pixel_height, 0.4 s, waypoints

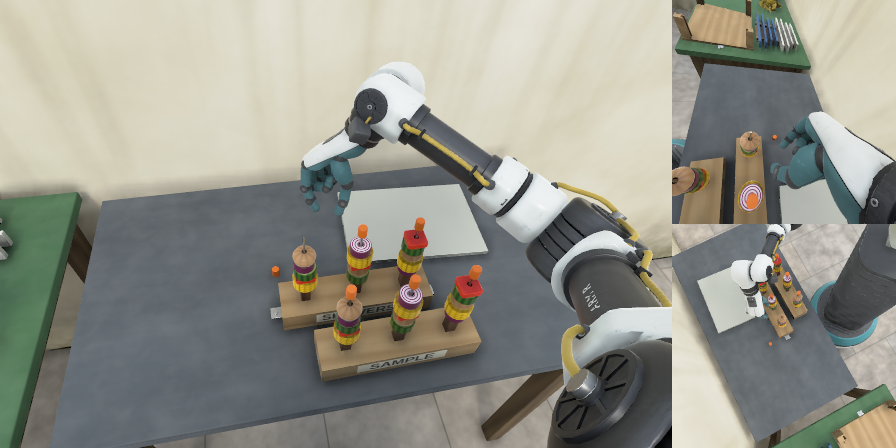R 4 539 498, 6 95 -31, -93 17 34, 14, tips 15 26 124, 15 68 126, 6 43 73, -10 40 66, -21 39 59. Base. Camera 791, 3 76 65, 100 -4 0

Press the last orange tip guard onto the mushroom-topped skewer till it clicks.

R302214214524543484501t500499500i500500500m500501500r500500500l500500501 B500500500
